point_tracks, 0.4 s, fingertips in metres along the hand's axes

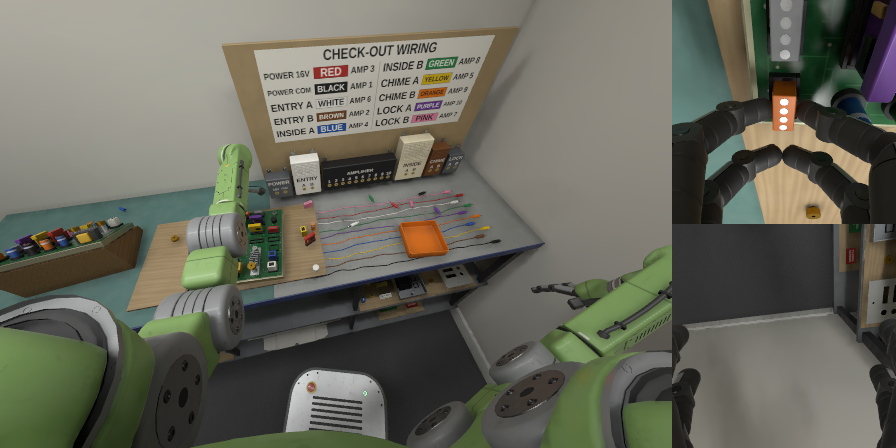R 565 232 557, 0 62 79, -12 -78 61, 126, tips 18 -74 147, 18 74 147, -18 74 147, -18 -74 147. L -369 -42 857, -27 62 74, 14 78 -61, 15, tips 18 15 145, 18 -16 145, -18 -9 143, -18 7 143. Base. Camera 708, 0 -62 -79
0: (609.0, 299.5, 0.462)
1: (586.0, 349.4, 0.512)
2: (542.3, 288.0, 0.601)
3 thumb: (0.018, -0.074, 0.147)
4 index: (0.018, 0.074, 0.147)
5 middle: (-0.018, 0.074, 0.147)
6 ring: (-0.018, -0.074, 0.147)
10: (236.8, 189.1, 0.769)
11: (237.9, 215.5, 0.847)
12: (239.0, 208.6, 0.868)
13 thumb: (0.018, 0.015, 0.145)
14 index: (0.018, -0.016, 0.145)
15 middle: (-0.018, -0.009, 0.143)
16 ring: (-0.018, 0.007, 0.143)
base: (0.000, 0.000, 0.000)

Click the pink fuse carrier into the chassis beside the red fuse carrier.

0: (608.7, 299.3, 0.463)
1: (585.8, 349.2, 0.512)
2: (542.1, 287.9, 0.602)
10: (235.2, 180.4, 0.733)
11: (235.3, 211.8, 0.802)
12: (238.3, 198.5, 0.842)
13 thumb: (0.018, 0.031, 0.147)
14 index: (0.018, -0.031, 0.146)
15 middle: (-0.018, -0.030, 0.146)
16 ring: (-0.018, 0.031, 0.147)
